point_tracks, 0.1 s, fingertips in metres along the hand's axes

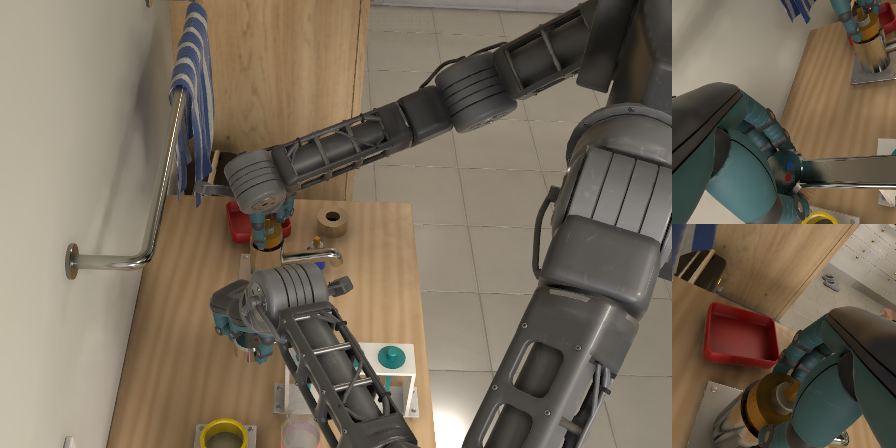R -115 10 1506, -6 73 68, 25 -65 71, 43, tips 15 17 124, 24 75 125, 6 76 125, -10 40 62. L -117 159 1210, -5 73 68, 62 56 -55, 36, tips 16 -20 124, 24 -71 126, 7 -71 126, -10 -43 56. Base. Camera 1155, 5 -73 -68
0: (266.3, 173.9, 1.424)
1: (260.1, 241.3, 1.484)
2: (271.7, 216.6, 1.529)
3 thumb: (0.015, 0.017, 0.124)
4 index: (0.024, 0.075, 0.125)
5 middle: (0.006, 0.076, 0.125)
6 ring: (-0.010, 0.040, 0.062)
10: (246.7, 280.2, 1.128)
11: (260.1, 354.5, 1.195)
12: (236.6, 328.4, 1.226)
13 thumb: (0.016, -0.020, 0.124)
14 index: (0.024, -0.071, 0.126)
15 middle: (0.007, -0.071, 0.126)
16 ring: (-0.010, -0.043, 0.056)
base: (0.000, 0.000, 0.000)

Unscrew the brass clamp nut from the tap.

0: (266.0, 173.4, 1.424)
1: (261.9, 237.9, 1.489)
2: (269.5, 218.9, 1.523)
3 thumb: (0.017, 0.038, 0.120)
4 index: (0.023, 0.063, 0.123)
5 middle: (0.005, 0.064, 0.123)
6 ring: (-0.010, 0.040, 0.059)
10: (246.6, 280.0, 1.128)
11: (256.8, 350.8, 1.199)
12: (239.7, 331.8, 1.221)
13 thumb: (0.019, -0.054, 0.113)
14 index: (0.021, -0.051, 0.120)
15 middle: (0.006, -0.055, 0.120)
16 ring: (-0.010, -0.042, 0.056)
